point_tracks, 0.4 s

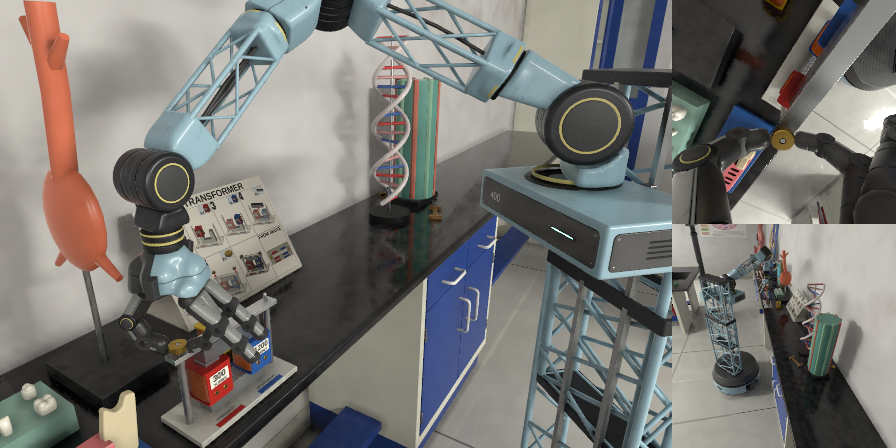R -250 198 743, 1 94 34, 100 1 -6, 28, tips 0 -29 158, 30 125 157, 0 22 161, -30 125 157. Base. Camera 594, -2 -94 -34
0: (168.4, 279.6, 0.702)
1: (163.9, 346.9, 0.744)
2: (193.1, 347.7, 0.741)
3: (0.000, -0.029, 0.158)
4: (0.030, 0.125, 0.157)
5: (0.000, 0.022, 0.161)
6: (-0.030, 0.125, 0.157)
base: (0.000, 0.000, 0.000)

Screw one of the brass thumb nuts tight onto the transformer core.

0: (167.5, 280.3, 0.701)
1: (172.9, 344.4, 0.751)
2: (182.9, 351.6, 0.732)
3: (0.000, -0.021, 0.155)
4: (0.030, 0.116, 0.164)
5: (0.000, 0.010, 0.155)
6: (-0.030, 0.116, 0.164)
